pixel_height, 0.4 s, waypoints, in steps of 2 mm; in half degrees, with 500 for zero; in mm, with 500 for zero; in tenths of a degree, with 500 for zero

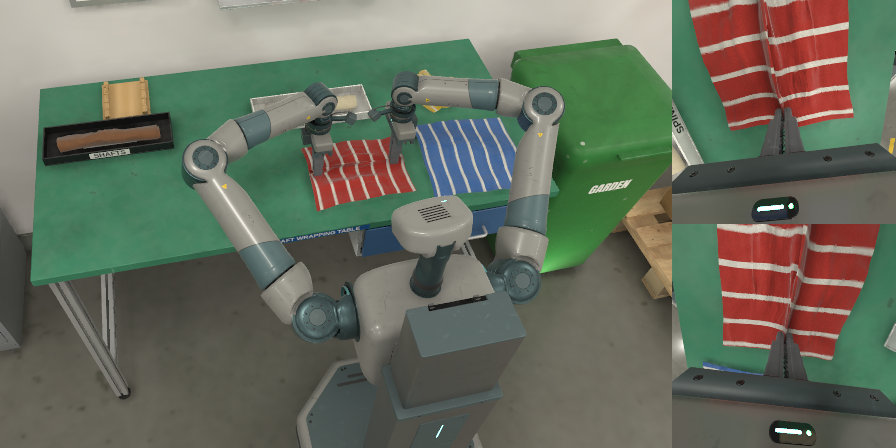R 229 1309 1237, 0 100 0, -24 0 97, 3. L 10 1309 1182, 0 100 0, 24 0 -97, 4. Base. Camera 2195, 4 80 60, 100 -5 0

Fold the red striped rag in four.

R394144467500500500497 L317155468500500500496 B500500500
